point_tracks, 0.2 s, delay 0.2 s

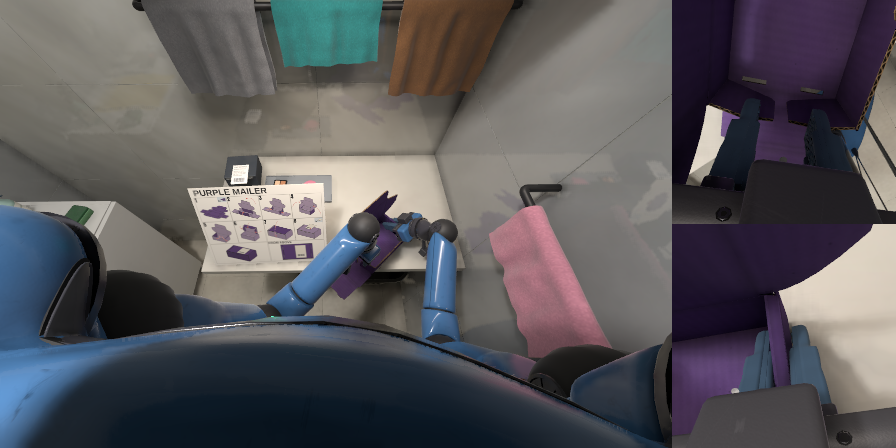R 190 -1 879, -49 -11 87, 71 -62 33, 14. L 81 105 779, 7 43 90, 71 62 -34, 37. Base. Camera 802, 0 -48 -88
0: (413.7, 226.9, 0.775)
1: (385.0, 225.8, 0.873)
2: (391.0, 220.0, 0.884)
10: (361.5, 242.6, 0.671)
11: (367.1, 261.9, 0.770)
12: (353.8, 250.1, 0.789)
base: (0.000, 0.000, 0.000)

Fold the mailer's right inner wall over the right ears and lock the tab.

0: (412.5, 230.2, 0.791)
1: (384.3, 228.9, 0.889)
2: (389.9, 223.5, 0.900)
10: (360.9, 244.5, 0.687)
11: (366.1, 263.8, 0.785)
12: (352.8, 251.8, 0.805)
